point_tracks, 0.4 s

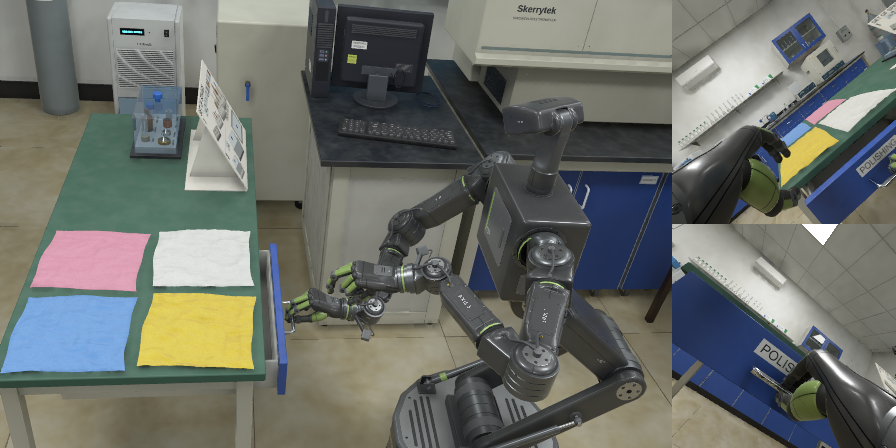R -121 253 1837, -89 43 14, -43 -71 -56, 0, tips 14 45 123, 17 54 125, 3 51 123, -10 43 56, -22 42 51. L 15 158 1561, -65 60 46, 75 59 30, 42, tips 15 -18 124, 24 -75 125, 6 -76 125, -10 -40 66, -21 -40 59. Base. Camera 1918, 9 -83 -55
0: (329.9, 299.4, 1.819)
1: (291.4, 320.4, 1.842)
2: (287.9, 315.6, 1.831)
3: (0.014, 0.045, 0.123)
4: (0.017, 0.054, 0.125)
5: (0.003, 0.051, 0.123)
6: (-0.010, 0.043, 0.056)
7: (-0.022, 0.042, 0.051)
10: (377.7, 262.6, 1.506)
11: (351.8, 300.7, 1.571)
12: (331.2, 285.3, 1.552)
13: (0.015, -0.018, 0.124)
14: (0.024, -0.075, 0.125)
15: (0.006, -0.076, 0.125)
16: (-0.010, -0.040, 0.066)
17: (-0.021, -0.040, 0.059)
base: (0.000, 0.000, 0.000)

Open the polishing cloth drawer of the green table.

0: (343.3, 297.9, 1.822)
1: (304.6, 318.6, 1.844)
2: (301.2, 313.8, 1.833)
3: (0.020, 0.078, 0.104)
4: (0.020, 0.036, 0.117)
5: (0.005, 0.038, 0.115)
7: (-0.021, 0.042, 0.050)
10: (378.0, 262.4, 1.506)
11: (352.1, 300.6, 1.571)
12: (331.4, 285.1, 1.552)
